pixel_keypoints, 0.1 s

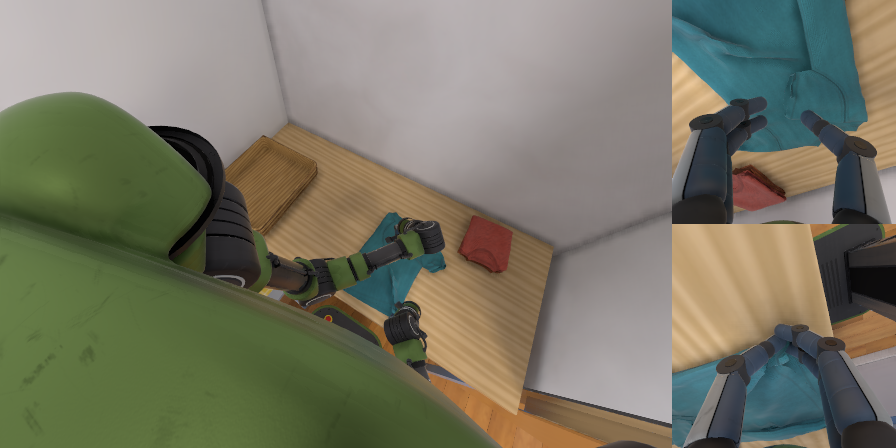R 226 342 839, -3 43 90, -76 57 -30, 0, tips 0 -5 145, 12 -1 144, -12 6 148. L 249 76 869, 5 44 90, -32 -84 43, 36, tips 0 27 145, 12 -27 147, -12 -26 147. Base. Camera 924, 0 -45 -89

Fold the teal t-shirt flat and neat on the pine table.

R570633500t500523486i500488493m500478489 L583509504569519503577538503t500500500i500500500m500500500 B500500500
